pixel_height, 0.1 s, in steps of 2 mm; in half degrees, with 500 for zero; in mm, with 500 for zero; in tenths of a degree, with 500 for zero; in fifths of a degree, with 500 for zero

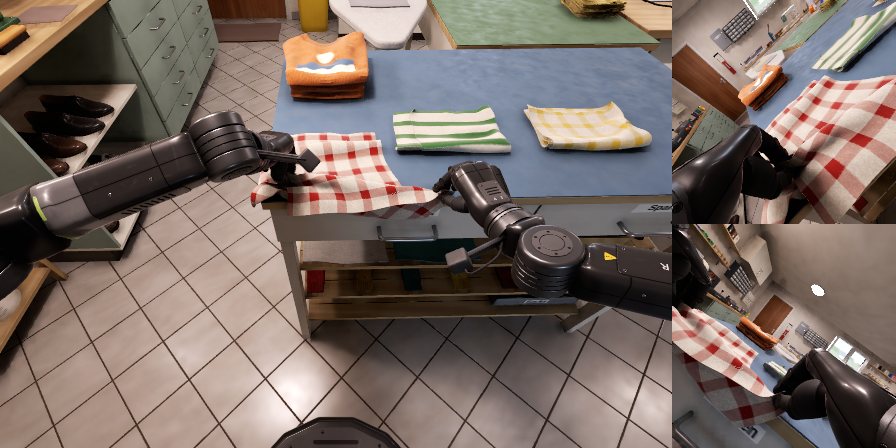R 192 418 407, -18 74 65, -19 -67 72, 0, tips 16 39 125, 22 51 126, 3 48 126, -13 47 122, -28 49 109. L -97 433 453, 3 99 16, -20 16 -97, 0, tips 17 -43 122, 21 -58 125, 4 -58 124, -12 -54 122, -28 -56 110. Base. Head 0 46. Camera 1308, 0 79 62, 100 0 0

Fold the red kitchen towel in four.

R441189445t501516494i498489496m501496498l500500500 L286173436499500500500t500495498i500505498m500501500 B500500500
